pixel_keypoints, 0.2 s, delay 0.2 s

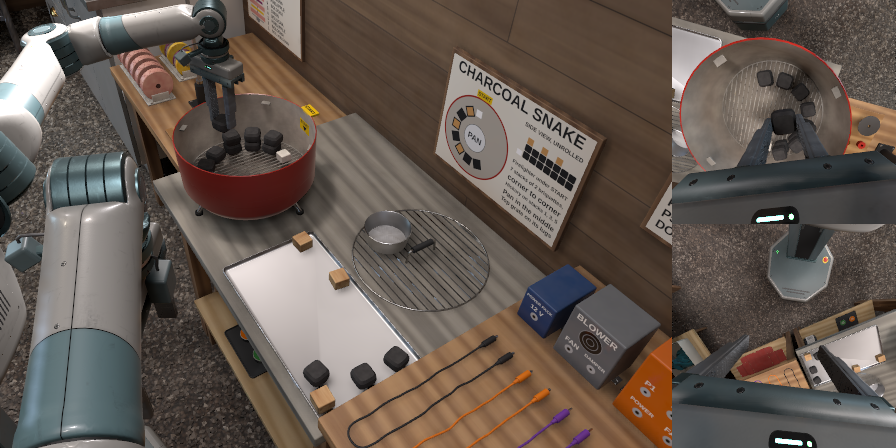R -219 160 675, -3 72 70, -1 -70 72, 128. L -280 -259 1385, -3 72 69, -83 -41 39, 43. Base. Camera 1034, 3 -72 -70

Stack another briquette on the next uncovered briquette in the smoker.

R297602500304781500332622500 L372307571371361565387371570
